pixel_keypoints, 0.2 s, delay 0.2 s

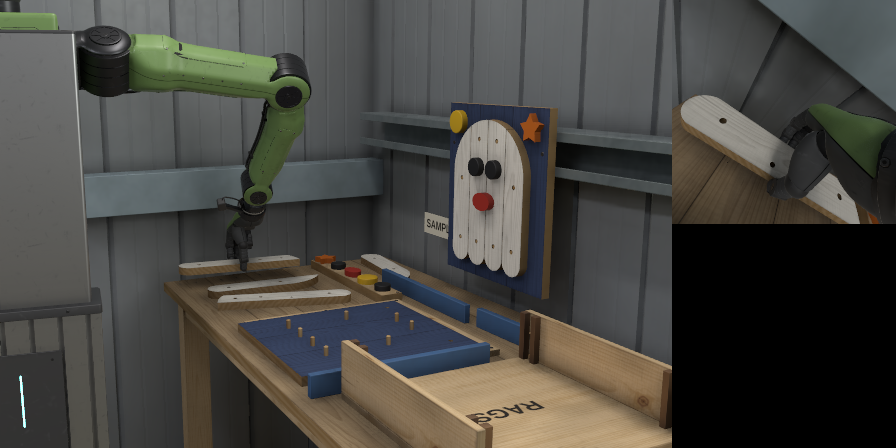R -229 91 1899, 0 98 18, -39 -17 91, 49, tips 15 13 124, 24 77 125, 6 77 125, -10 42 57. Base. Camera 486, 0 -98 -19

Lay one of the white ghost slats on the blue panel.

R402451495406529498399523491t501508499i499495499m500496499r500500499 B500500500
